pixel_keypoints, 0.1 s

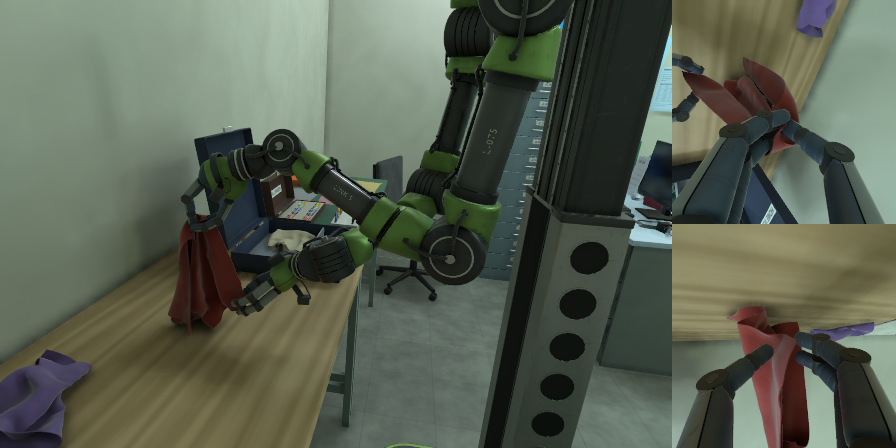R -204 165 901, -85 53 8, 11 32 -94, 22, tips 0 -20 145, 12 19 147, -12 19 147. L -278 -4 838, -57 73 37, -82 -52 -25, 0, tips 0 5 145, 12 -2 146, -12 -2 147. Base. Camera 1356, 5 -95 -31

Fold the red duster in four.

R451570500406607496404619505t500505500i500495500m500495500 L389427500t500470480i500523486m500525484 B500500500
